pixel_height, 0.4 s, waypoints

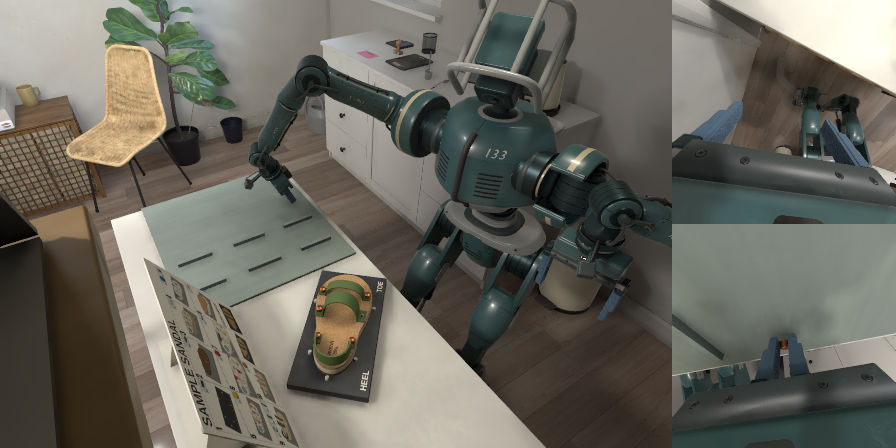R -169 846 1178, 36 91 20, -50 1 87, 13. L 429 624 544, 0 100 0, -66 0 75, 110. Base. Camera 876, -1 63 77, 100 2 0

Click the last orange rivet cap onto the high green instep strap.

R290198024500500500495 L571293252500500500500 B500500500
